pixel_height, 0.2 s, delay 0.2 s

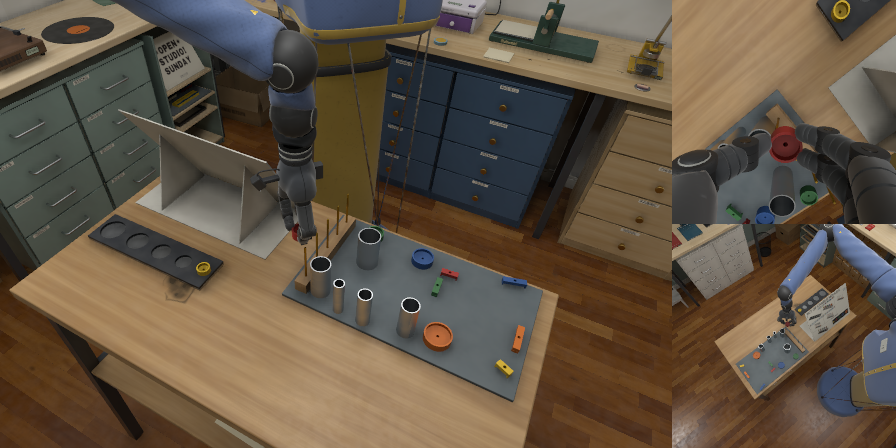R -57 673 682, 1 100 0, -33 1 94, 26, tips 0 -25 176, 15 21 177, -15 26 178. Base. Camera 853, 2 70 72, 100 -3 0

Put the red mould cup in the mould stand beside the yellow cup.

R255228159501534501485t500515495i500489497m500487496 B500500500
